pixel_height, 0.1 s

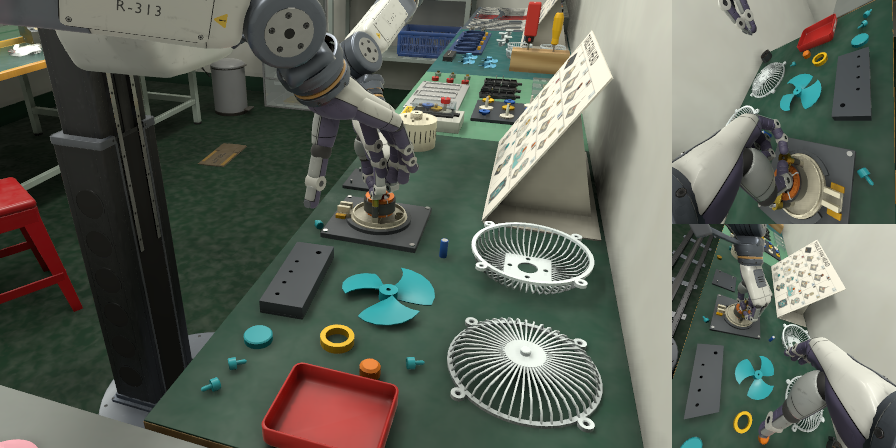R 18 266 587, 0 100 -1, 74 0 67, 96, tips 15 -12 123, 21 106 124, 4 106 125, -13 107 122, -28 104 102. L 65 390 811, 3 100 2, -42 0 91, 0, tips 13 -35 107, 23 -54 106, 7 -44 74, -10 -41 65, -21 -39 59. Base. Camera 459, 0 48 88, 100 0 0

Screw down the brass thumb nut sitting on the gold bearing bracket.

R351183193 L375195069t497498499i503500501m500500500r500500499l500500500 B500500500
